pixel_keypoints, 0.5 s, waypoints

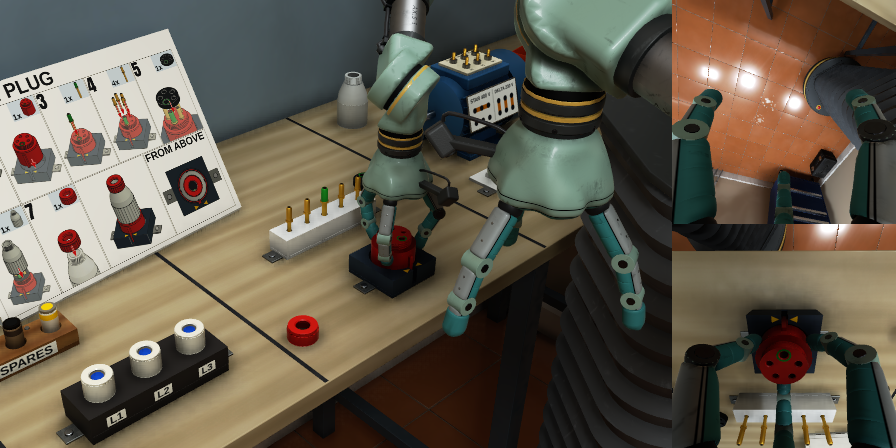R 82 27 1242, -2 85 53, -98 10 -20, 56, tips 0 -36 146, 31 18 146, -32 18 146. L 162 51 725, -1 85 53, -7 -53 85, 142, tips 0 82 147, 71 -41 147, -71 -41 147. Camera 729, 2 -85 -53

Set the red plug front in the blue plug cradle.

R561415500584521500529531500t500498500i501501500m499501500 L714399500670512500721686500
